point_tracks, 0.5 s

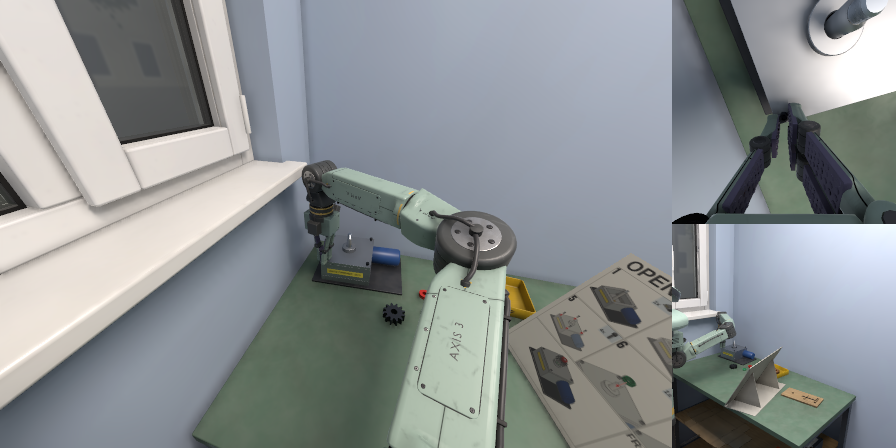R -38 94 690, 0 86 51, 86 26 -43, 8. Base. Camera 537, 0 -86 -51
0: (321.0, 219.7, 0.629)
1: (318.4, 253.0, 0.697)
2: (326.3, 256.0, 0.684)
base: (0.000, 0.000, 0.000)

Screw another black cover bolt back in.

0: (319.9, 218.6, 0.634)
1: (322.0, 249.6, 0.711)
2: (320.8, 257.2, 0.680)
